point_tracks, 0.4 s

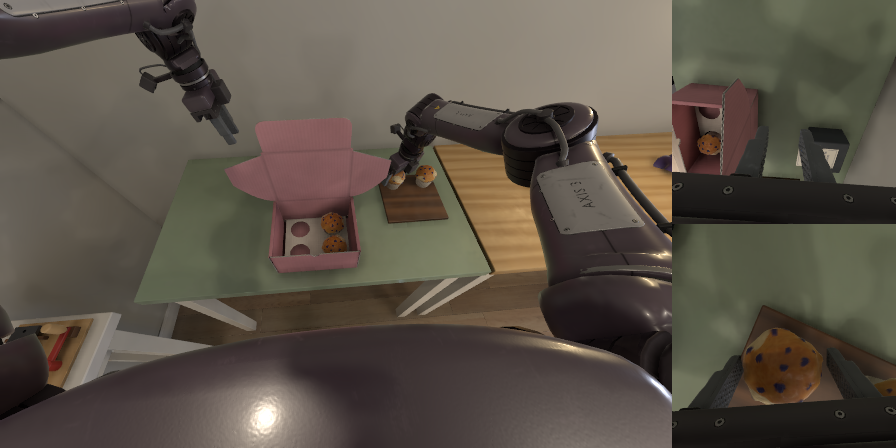R 211 -171 807, -11 39 91, 83 -47 30, 86. L -258 -222 553, 17 52 84, -9 -84 53, 31. Base. Head -6 57. Camera 645, 0 -54 -84
0: (407.1, 152.9, 0.697)
1: (382.5, 181.7, 0.791)
2: (404.5, 169.5, 0.823)
10: (197.2, 82.3, 0.452)
11: (232.2, 126.7, 0.567)
12: (228.8, 139.6, 0.540)
base: (0.000, 0.000, 0.000)
head: (-0.098, 1.000)

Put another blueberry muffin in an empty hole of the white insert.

0: (406.7, 153.4, 0.699)
1: (382.5, 181.8, 0.793)
2: (403.9, 170.0, 0.825)
10: (197.1, 82.3, 0.452)
11: (232.1, 126.7, 0.566)
12: (228.7, 139.6, 0.539)
